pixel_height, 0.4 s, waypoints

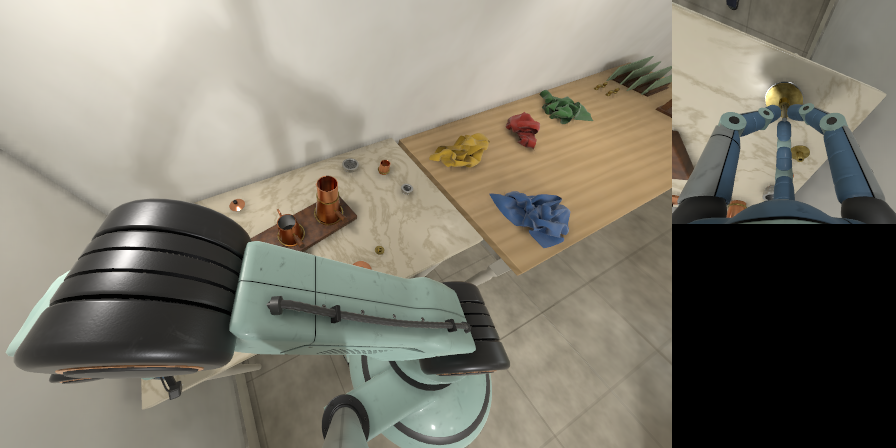R -371 649 9, 1 100 0, -96 0 -27, 10, tips 0 -13 147, 11 7 147, -12 7 147. Base. Camera 701, 0 86 51, 100 0 0

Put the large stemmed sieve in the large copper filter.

R187353052500500500490t500505499i493496498m506496498 B500500500
